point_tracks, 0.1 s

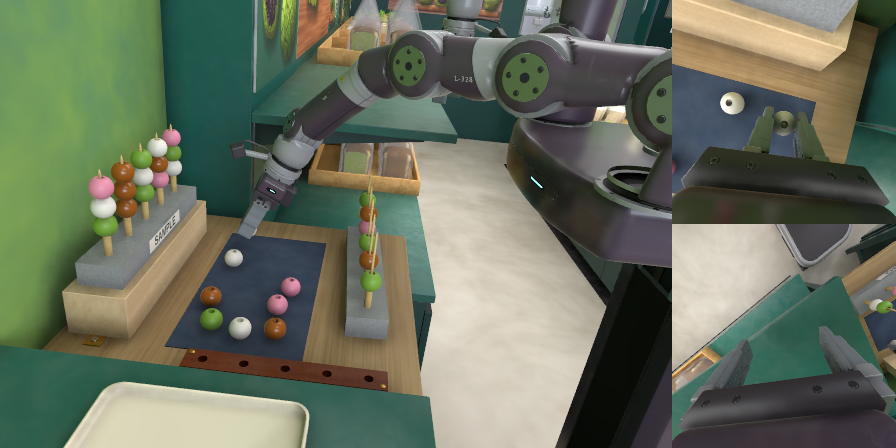R 243 -283 1112, -9 90 42, -50 32 -80, 94. L -171 4 989, -52 78 36, -1 -42 91, 30. Base. Camera 450, 9 -90 -42
0: (457.0, 35.3, 1.062)
1: (454.7, 90.5, 1.158)
2: (437.8, 96.7, 1.066)
10: (276.5, 174.9, 0.946)
11: (248.7, 219.6, 1.012)
12: (244.8, 230.6, 0.966)
base: (0.000, 0.000, 0.000)

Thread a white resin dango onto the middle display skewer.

0: (457.4, 35.3, 1.062)
1: (454.9, 90.5, 1.158)
2: (438.1, 96.7, 1.066)
10: (285.8, 153.5, 0.921)
11: (255.8, 204.0, 0.973)
12: (254.4, 208.1, 0.955)
